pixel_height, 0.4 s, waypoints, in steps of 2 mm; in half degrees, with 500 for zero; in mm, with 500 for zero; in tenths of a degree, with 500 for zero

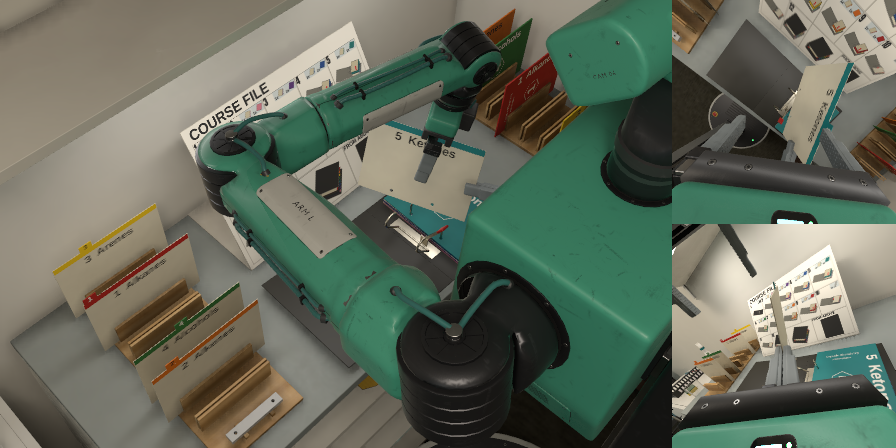R 239 1067 894, -93 7 36, 36 35 86, 0. L 152 945 877, -17 98 4, 27 0 96, 110. Base. Camera 2086, 0 79 61, 100 0 0

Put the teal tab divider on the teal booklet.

R493186499459516521501 L432155556501512498500 B500500500
